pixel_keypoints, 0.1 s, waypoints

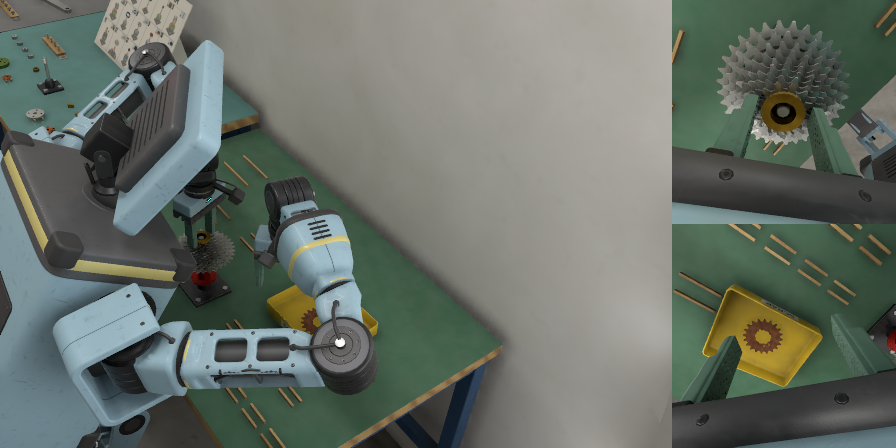R -99 114 1385, -8 76 64, -99 -15 5, 84. L -286 22 1533, -9 76 65, -53 52 -67, 47. Base. Camera 1192, 7 -76 -65

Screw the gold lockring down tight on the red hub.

R450517500475593500421581500 L363448500365529498365498501 B499500500
